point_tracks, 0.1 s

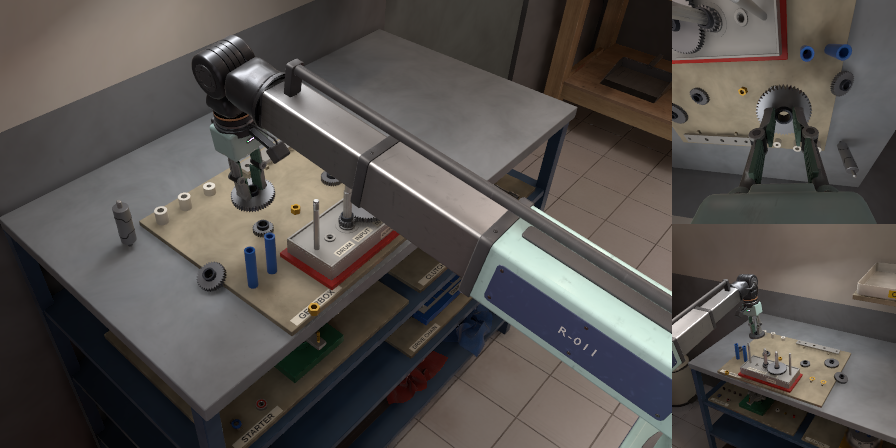R -142 -65 1095, 7 69 72, -66 57 -49, 22. Base. Camera 826, 1 -75 -66
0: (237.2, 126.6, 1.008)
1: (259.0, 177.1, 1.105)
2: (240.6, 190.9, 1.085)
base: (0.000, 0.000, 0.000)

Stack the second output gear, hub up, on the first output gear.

0: (286.4, 104.7, 1.008)
1: (299.6, 160.9, 1.099)
2: (286.2, 170.4, 1.083)
